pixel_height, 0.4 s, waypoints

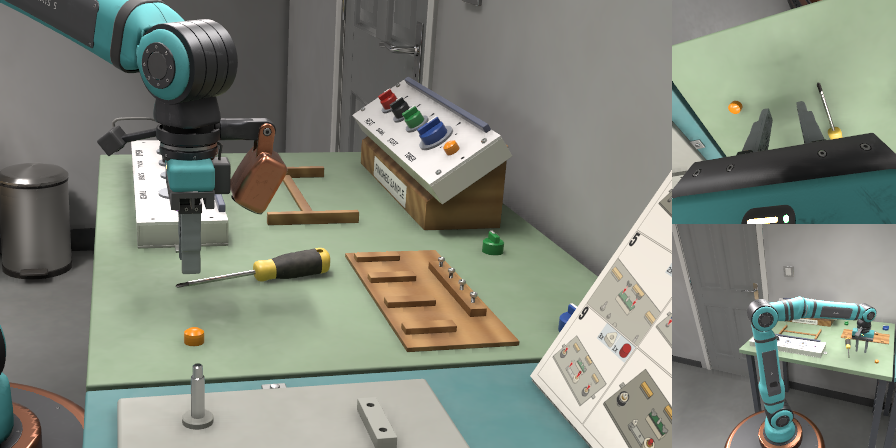R -152 381 1028, 0 100 1, -22 -1 98, 36. Base. Camera 448, 1 31 95, 100 -4 0

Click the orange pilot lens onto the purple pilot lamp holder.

R194299048499500500500 B500500500
